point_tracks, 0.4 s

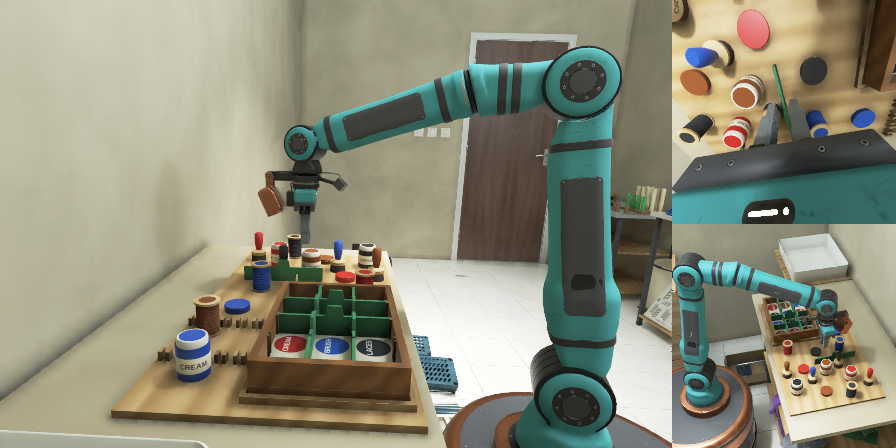R -74 33 994, -2 98 20, 0 20 -98, 17. Camera 366, 3 -98 -21
0: (305.0, 187.2, 0.970)
1: (305.0, 234.7, 1.012)
2: (304.0, 238.3, 0.976)

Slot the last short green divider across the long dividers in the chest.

0: (304.4, 192.0, 0.979)
1: (304.3, 238.8, 1.022)
2: (303.3, 242.5, 0.986)
